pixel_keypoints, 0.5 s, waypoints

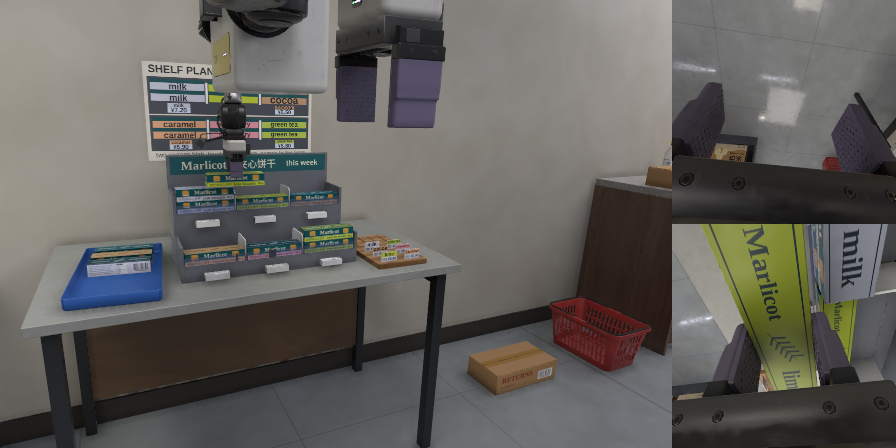R -319 -161 1445, -3 97 25, -41 -24 88, 45. L 40 -101 409, -3 97 25, -38 -24 89, 94. Base. Camera 529, 3 -97 -25

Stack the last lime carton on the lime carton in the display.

R422365562425420564420417557 L551123500 B500500500
